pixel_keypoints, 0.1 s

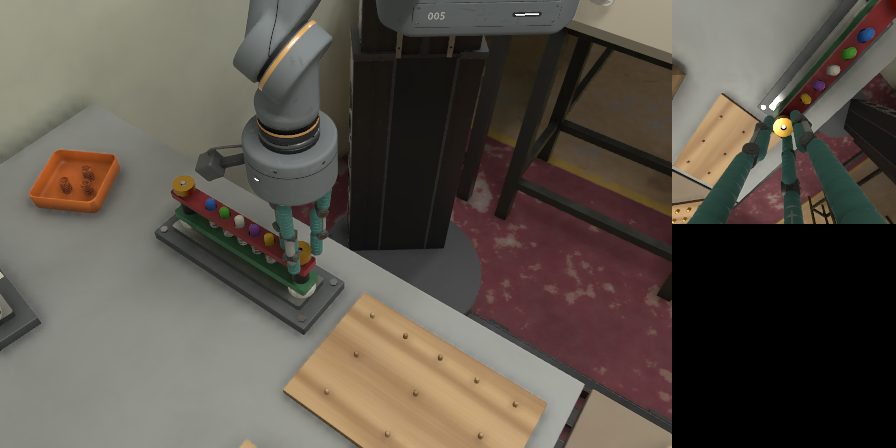R -48 33 784, 0 64 77, -73 -52 44, 31. Base. Camera 737, 0 -64 -77

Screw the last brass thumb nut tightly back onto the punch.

R457440501473549503451523498 B500500500
